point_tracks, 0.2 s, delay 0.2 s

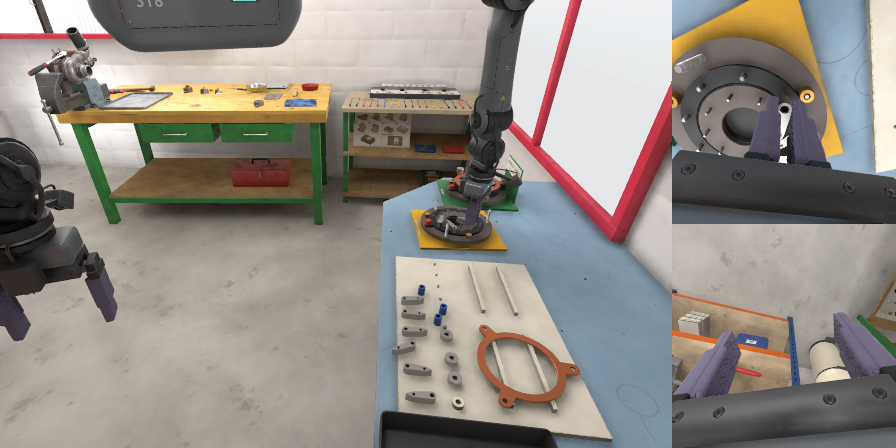R -358 124 487, 1 86 52, 95 -16 25, 94. L 388 -16 1049, 1 86 51, -58 42 -69, 13. Base. Camera 613, -1 -86 -52
0: (23.9, 241.2, 0.424)
1: (13.9, 326.6, 0.472)
2: (112.1, 306.8, 0.501)
10: (478.8, 178.8, 0.987)
11: (468.8, 219.9, 1.037)
12: (472.7, 215.1, 1.060)
base: (0.000, 0.000, 0.000)

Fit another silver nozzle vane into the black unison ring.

0: (23.8, 241.2, 0.424)
1: (13.8, 326.5, 0.472)
2: (112.1, 306.8, 0.501)
10: (477.4, 184.4, 0.995)
11: (468.3, 223.9, 1.050)
12: (470.7, 221.0, 1.064)
